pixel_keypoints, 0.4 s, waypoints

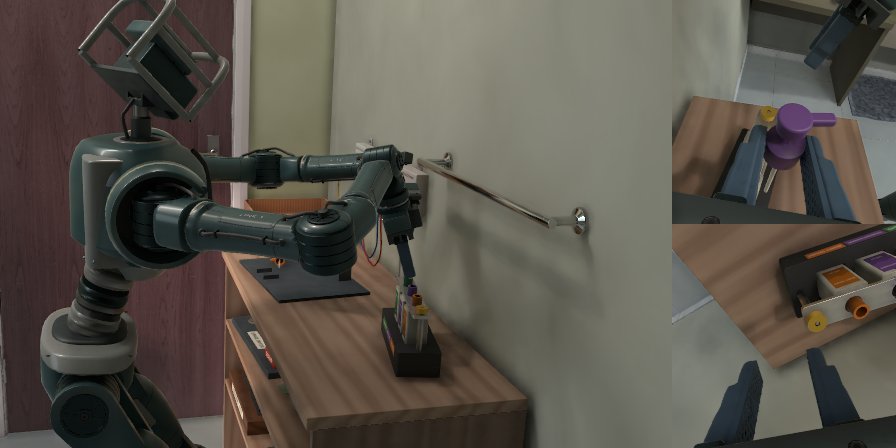R 135 80 1536, 25 91 34, -1 -35 94, 36. L 137 8 1707, 13 69 -71, -98 -1 -18, 27. Base. Camera 689, 5 -97 -24

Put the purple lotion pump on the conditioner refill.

R556475500 L567453496568509496587509496 B500500500
